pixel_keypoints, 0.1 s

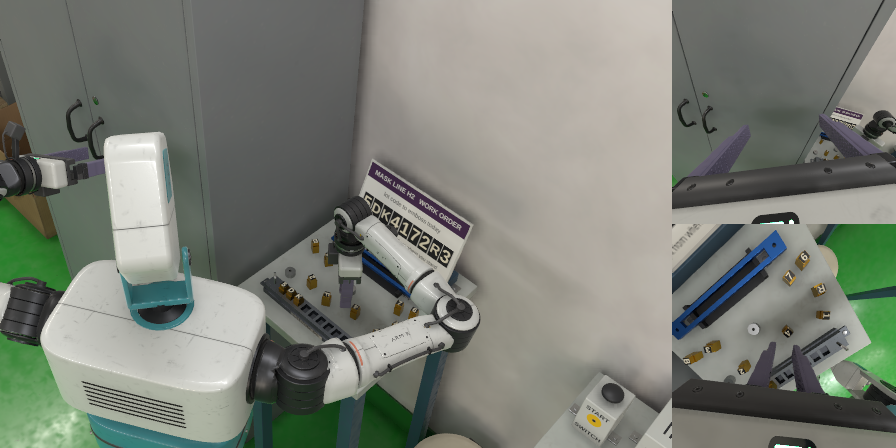R 21 161 1706, -5 70 71, 2 72 -70, 30. L -454 -133 1492, 56 -25 79, 83 13 -54, 128. Base. Camera 1405, 5 -70 -72

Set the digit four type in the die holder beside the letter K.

R519555500519594499512619500 L218416500 B500500500
